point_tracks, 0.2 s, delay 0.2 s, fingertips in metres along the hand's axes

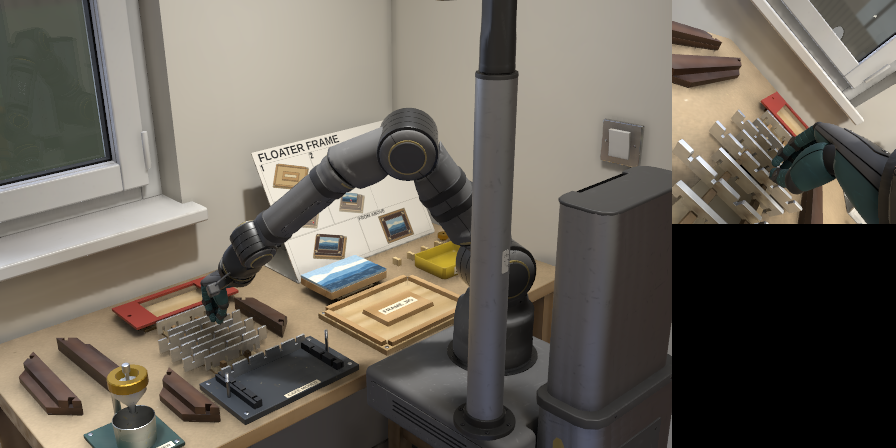R -217 170 1455, -1 90 43, -65 -33 69, 3, tips 13 32 103, 18 47 105, 4 49 105. Base. Camera 749, -4 -93 -36
0: (213.1, 258.1, 1.404)
1: (219.8, 318.8, 1.448)
2: (213.1, 313.7, 1.463)
3 thumb: (0.013, 0.032, 0.103)
4 index: (0.018, 0.047, 0.105)
5 middle: (0.004, 0.049, 0.105)
base: (0.000, 0.000, 0.000)

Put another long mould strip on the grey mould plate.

0: (195.2, 257.6, 1.440)
1: (201.7, 317.0, 1.483)
2: (194.5, 311.0, 1.501)
3 thumb: (0.013, 0.030, 0.105)
4 index: (0.018, 0.048, 0.106)
5 middle: (0.004, 0.049, 0.106)
